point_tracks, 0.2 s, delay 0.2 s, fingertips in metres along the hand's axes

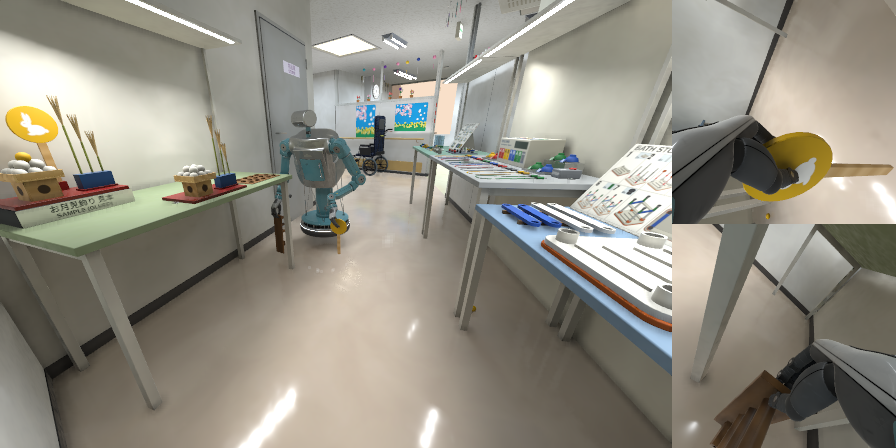R -469 -62 1952, 7 93 35, -52 34 -79, 6, tips 15 34 124, 22 54 125, 5 55 125. L 13 14 1848, 47 86 21, 28 -37 88, 3, tips 14 -35 124, 19 -53 126, 4 -54 125. Base. Camera 1036, -1 -93 -37
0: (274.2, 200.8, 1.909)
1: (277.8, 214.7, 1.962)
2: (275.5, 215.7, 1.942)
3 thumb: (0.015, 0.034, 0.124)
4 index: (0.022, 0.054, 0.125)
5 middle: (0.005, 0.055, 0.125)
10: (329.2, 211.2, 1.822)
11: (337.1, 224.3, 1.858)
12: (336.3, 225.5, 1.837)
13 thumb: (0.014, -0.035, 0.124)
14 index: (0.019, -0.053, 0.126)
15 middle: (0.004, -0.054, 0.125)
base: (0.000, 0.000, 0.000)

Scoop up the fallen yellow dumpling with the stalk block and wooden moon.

0: (274.3, 200.6, 1.909)
1: (277.6, 214.7, 1.959)
2: (275.8, 215.5, 1.943)
3 thumb: (0.021, 0.062, 0.111)
4 index: (0.019, 0.032, 0.113)
5 middle: (0.004, 0.047, 0.121)
10: (329.2, 211.2, 1.822)
11: (337.1, 224.4, 1.857)
12: (336.4, 225.4, 1.839)
13 thumb: (0.015, -0.059, 0.115)
14 index: (0.019, -0.036, 0.119)
15 middle: (0.004, -0.047, 0.122)
base: (-0.037, 0.085, 0.165)
